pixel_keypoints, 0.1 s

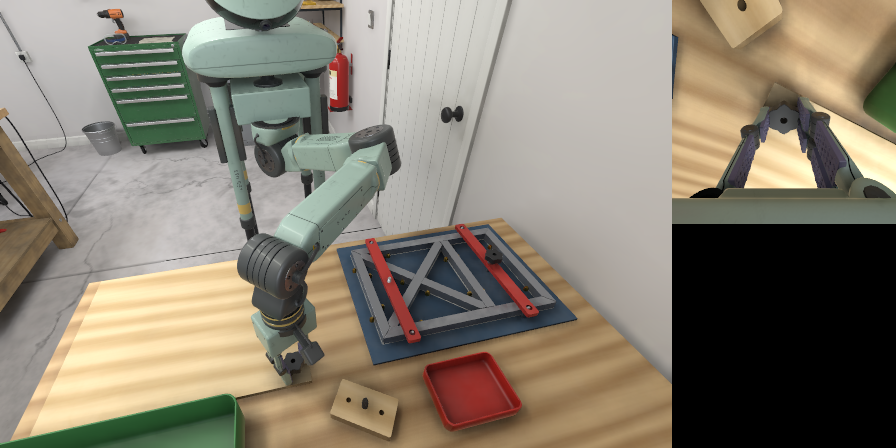R -76 244 567, 2 78 63, -77 41 -48, 33. Base. Camera 1428, -2 -78 -63

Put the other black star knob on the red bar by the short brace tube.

R450619460462679452453689479 B500500500
